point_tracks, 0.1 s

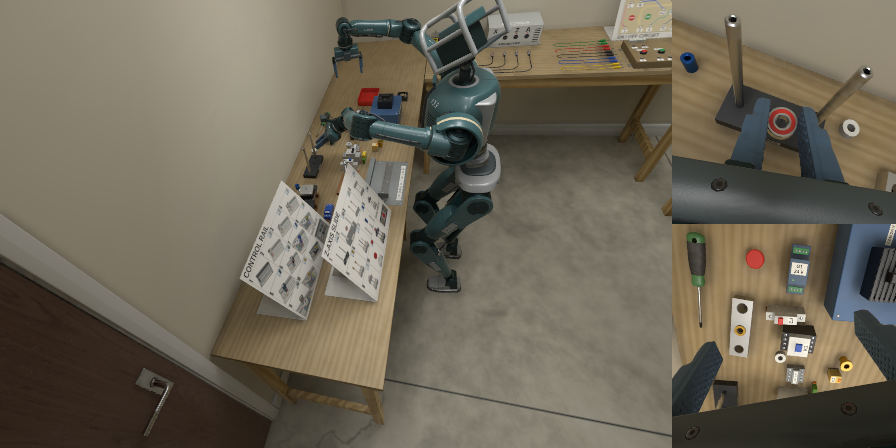R 63 -738 1636, 15 60 79, 98 -16 -7, 110. L -84 -371 1562, -67 43 60, 6 -78 62, 24. Base. Camera 1912, -16 -63 -76
0: (344.8, 46.4, 1.541)
1: (334.8, 73.8, 1.640)
2: (361.2, 68.7, 1.631)
10: (334.4, 127.7, 1.490)
11: (317.5, 140.2, 1.576)
12: (316.6, 146.2, 1.549)
base: (0.000, 0.000, 0.000)

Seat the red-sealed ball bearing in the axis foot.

0: (344.8, 46.4, 1.541)
1: (334.8, 73.9, 1.640)
2: (361.2, 68.8, 1.632)
10: (333.5, 133.8, 1.516)
11: (316.6, 147.3, 1.594)
12: (316.2, 150.1, 1.581)
